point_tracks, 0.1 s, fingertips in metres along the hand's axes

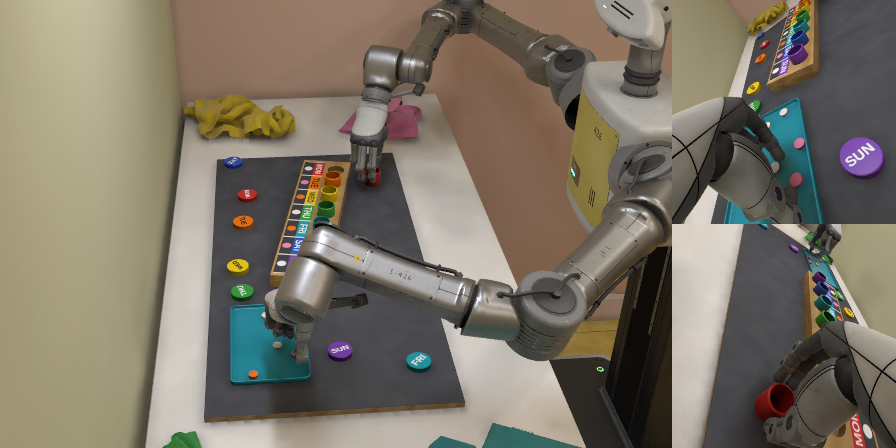R 79 -116 1978, 0 84 54, -35 50 -79, 39, tips 14 23 134, 26 78 136, 7 78 136, -11 43 71. L -68 200 1493, -2 81 58, 34 55 -76, 17, tips 16 -27 122, 17 -74 124, 7 -47 80, -11 -43 71. Base. Camera 1015, 0 -84 -54
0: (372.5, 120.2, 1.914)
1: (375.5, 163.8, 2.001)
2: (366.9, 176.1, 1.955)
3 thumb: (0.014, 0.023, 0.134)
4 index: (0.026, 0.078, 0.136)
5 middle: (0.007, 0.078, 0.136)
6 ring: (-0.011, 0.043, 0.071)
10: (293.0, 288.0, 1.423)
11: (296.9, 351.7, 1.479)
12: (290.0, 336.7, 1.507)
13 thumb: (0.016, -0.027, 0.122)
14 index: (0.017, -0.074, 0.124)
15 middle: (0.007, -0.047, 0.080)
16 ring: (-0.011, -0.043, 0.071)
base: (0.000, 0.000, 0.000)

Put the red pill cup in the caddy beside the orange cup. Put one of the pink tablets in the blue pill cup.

0: (372.3, 120.7, 1.914)
1: (374.6, 165.3, 1.998)
2: (367.5, 175.6, 1.959)
3 thumb: (0.015, 0.028, 0.134)
4 index: (0.026, 0.072, 0.136)
5 middle: (0.007, 0.072, 0.136)
10: (293.0, 296.9, 1.433)
11: (296.3, 358.5, 1.491)
12: (290.6, 345.9, 1.515)
13 thumb: (0.017, -0.030, 0.122)
14 index: (0.018, -0.069, 0.124)
